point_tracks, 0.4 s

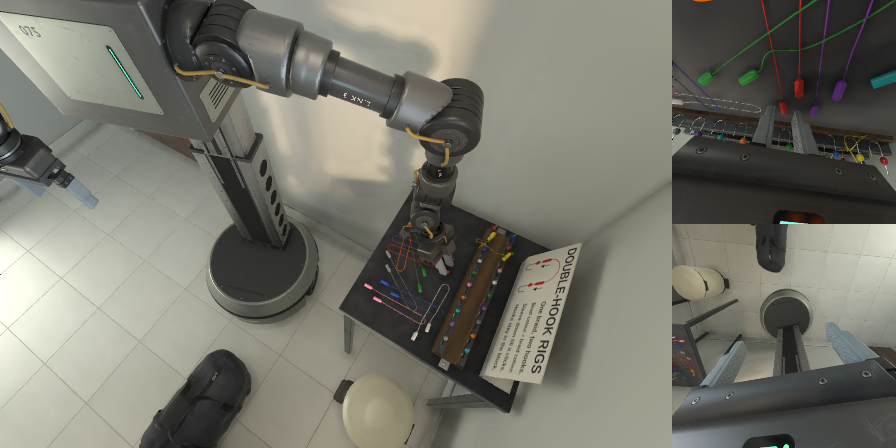R -519 -55 622, 3 49 87, -97 -21 15, 110. L 315 122 939, 43 72 54, 65 -67 36, 24. Base. Camera 1689, -3 -49 -87
0: (5.0, 150.9, 0.518)
1: (91.4, 200.8, 0.613)
2: (33.5, 187.6, 0.632)
10: (433.6, 236.2, 0.874)
11: (449.0, 260.0, 0.947)
12: (440.8, 270.9, 0.931)
base: (0.000, 0.000, 0.000)

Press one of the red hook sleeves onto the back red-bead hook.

0: (4.9, 151.0, 0.518)
1: (91.3, 200.9, 0.613)
2: (33.4, 187.7, 0.632)
10: (432.3, 237.5, 0.883)
11: (447.8, 261.0, 0.956)
12: (439.7, 271.9, 0.939)
